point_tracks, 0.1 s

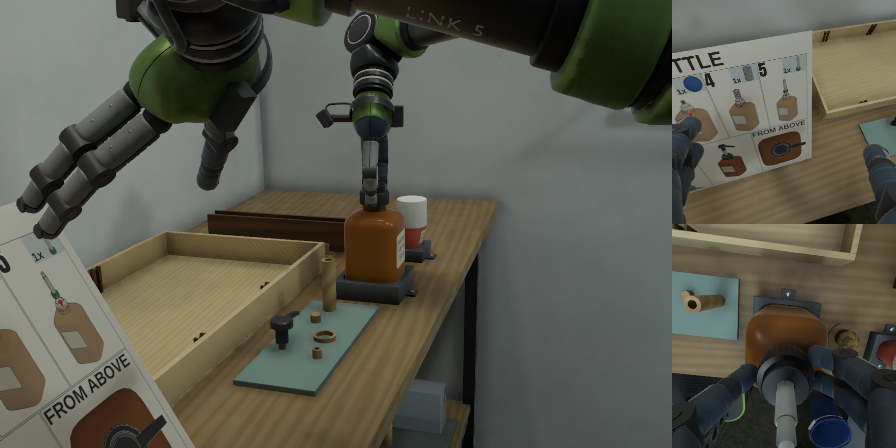R 56 -47 1125, 2 96 26, 12 -26 96, 41, tips 0 -30 146, 12 28 146, -12 29 147. L -147 -25 541, -52 64 57, 60 -20 77, 126, tips 0 75 145, 12 -74 147, -12 -74 147. Base. Camera 1188, -3 -97 -26
0: (371.5, 113.1, 1.093)
1: (370.3, 196.5, 1.096)
2: (373.3, 187.7, 1.154)
3: (0.000, -0.030, 0.146)
4: (0.012, 0.028, 0.146)
5: (-0.012, 0.029, 0.147)
10: (203.7, 64.4, 0.472)
11: (208.0, 174.0, 0.597)
12: (44.4, 206.1, 0.484)
13: (0.000, 0.075, 0.145)
14: (0.012, -0.074, 0.147)
15: (-0.012, -0.074, 0.147)
base: (0.000, 0.000, 0.000)

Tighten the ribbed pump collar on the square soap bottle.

0: (370.7, 113.3, 1.093)
1: (365.4, 195.3, 1.106)
2: (378.8, 189.2, 1.143)
3: (0.000, -0.024, 0.144)
4: (0.012, 0.024, 0.145)
5: (-0.012, 0.024, 0.146)
10: (204.2, 64.0, 0.472)
11: (208.5, 173.6, 0.597)
12: (44.9, 205.9, 0.484)
